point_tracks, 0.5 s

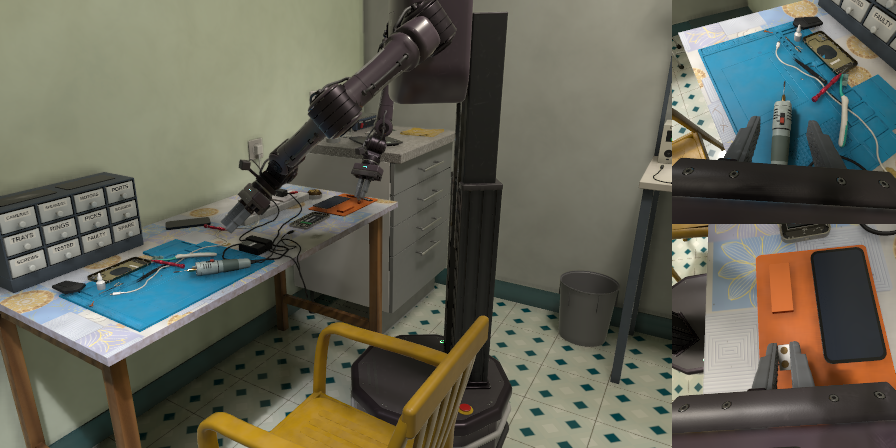R 90 -108 2022, -31 94 -17, -82 -17 55, 13. L -287 1 1432, -69 72 -6, -38 -29 88, 52. Base. Camera 603, -2 -94 -33
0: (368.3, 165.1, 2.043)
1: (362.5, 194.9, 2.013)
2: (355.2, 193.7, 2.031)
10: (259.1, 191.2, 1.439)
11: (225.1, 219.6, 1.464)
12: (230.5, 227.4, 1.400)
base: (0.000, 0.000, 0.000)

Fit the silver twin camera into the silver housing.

0: (351.4, 164.5, 1.978)
1: (345.2, 195.3, 1.950)
2: (338.6, 194.2, 1.966)
10: (259.1, 191.2, 1.439)
11: (225.1, 219.7, 1.463)
12: (230.5, 227.4, 1.400)
